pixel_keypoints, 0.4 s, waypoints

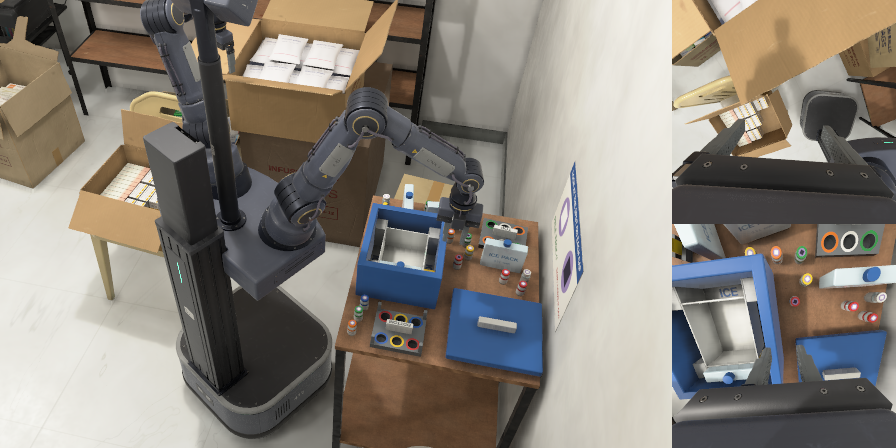R 319 37 1724, -3 70 72, 97 19 -14, 35. L -383 -537 2112, -2 70 71, 71 52 -48, 110. Base. Camera 1436, 2 -70 -72

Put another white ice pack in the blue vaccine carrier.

R678456531659501529679507529 L380208500
